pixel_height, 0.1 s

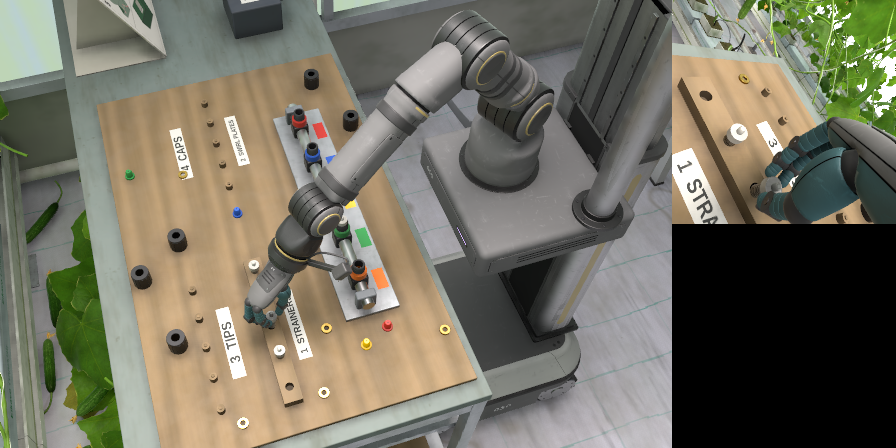R -105 1077 563, 0 100 0, -79 0 -61, 13, tips 13 23 105, 20 48 105, 6 49 105. Base. Camera 1135, 0 82 57, 100 0 0

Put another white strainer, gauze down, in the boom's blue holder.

R271296085500500500487t500508498i499497499m500498499 B500500500
